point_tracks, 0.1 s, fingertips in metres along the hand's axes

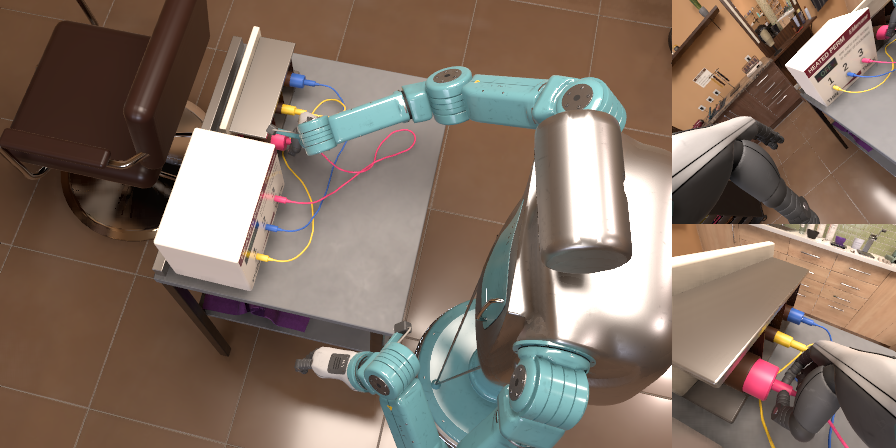R -100 -180 1804, -40 44 80, 28 -78 57, 1, tips 15 36 105, 19 57 107, 7 46 62. L 1 267 1428, 6 37 93, 97 20 -14, 96, tips 15 12 123, 21 -106 124, 4 -106 125. Base. Camera 1655, -4 -37 -93
0: (311.2, 115.4, 1.708)
1: (290.2, 147.7, 1.798)
2: (292.9, 141.2, 1.810)
3 thumb: (0.015, 0.036, 0.105)
4 index: (0.019, 0.057, 0.107)
5 middle: (0.007, 0.046, 0.062)
10: (331.6, 355.9, 1.317)
11: (366.8, 377.7, 1.420)
12: (304.9, 363.0, 1.436)
13 thumb: (0.015, 0.012, 0.123)
14 index: (0.021, -0.106, 0.124)
15 middle: (0.004, -0.106, 0.125)
base: (0.000, 0.000, 0.000)

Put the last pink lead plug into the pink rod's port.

0: (311.7, 114.4, 1.709)
1: (290.5, 146.7, 1.799)
2: (293.2, 140.5, 1.810)
3 thumb: (0.016, 0.040, 0.103)
4 index: (0.020, 0.052, 0.105)
10: (330.6, 355.7, 1.318)
11: (366.0, 377.5, 1.421)
12: (304.1, 362.9, 1.437)
base: (0.000, 0.000, 0.001)
